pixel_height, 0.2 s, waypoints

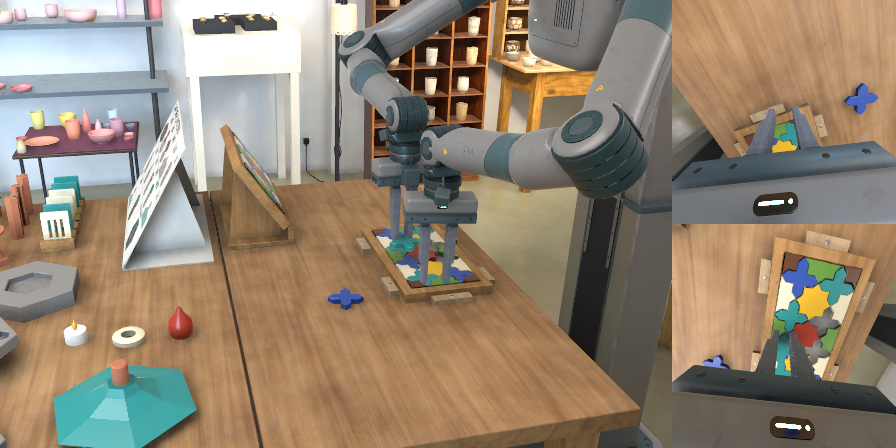R 144 609 1368, 0 100 1, 96 0 27, 19. L 193 620 1194, -1 100 1, -100 -1 -2, 31. Base. Camera 683, 0 40 92, 100 -1 0

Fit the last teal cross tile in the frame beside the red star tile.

R424232074500503500481 L434275063500500500500 B500500500
